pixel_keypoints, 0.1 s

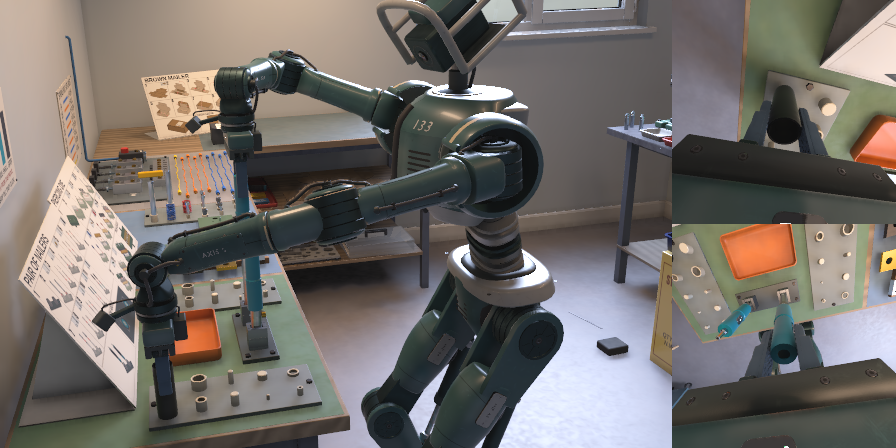R -188 -70 1493, 2 95 33, -23 -31 92, 27. L -285 261 1249, 3 94 33, -23 -31 92, 34. Base. Camera 1498, -3 -95 -33

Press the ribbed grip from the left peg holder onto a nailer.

R402372504407462513405458496 L321635500329727488330736512
